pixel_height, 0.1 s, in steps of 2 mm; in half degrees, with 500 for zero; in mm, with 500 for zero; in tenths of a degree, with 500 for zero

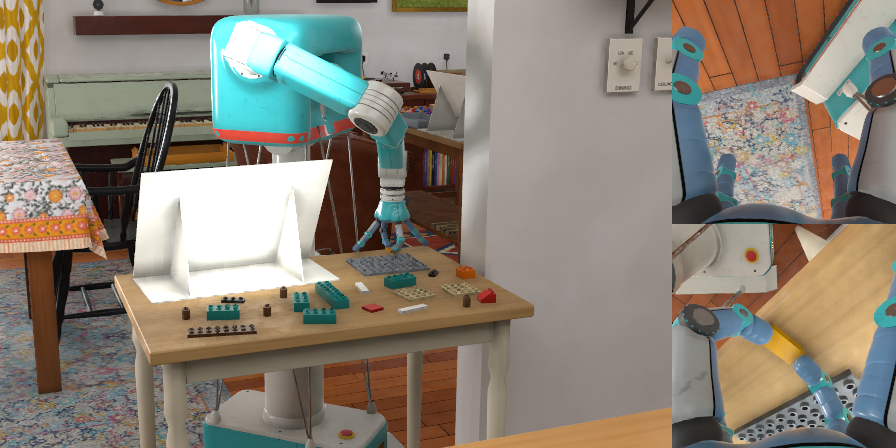R 136 594 2236, 0 100 -1, 35 -1 -94, 27, tips 0 -20 111, 93 0 112, 0 20 111, -95 0 110. L -97 862 2735, 5 100 -6, 80 -8 -59, 126, tips 0 73 123, 73 0 123, 0 -73 123, -73 0 123. Base. Camera 1339, 0 23 97, 100 0 0

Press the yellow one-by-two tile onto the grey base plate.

R391248372500500500484t500503500i504500496m500495500r498500498 L304291238500500500500 B500500500
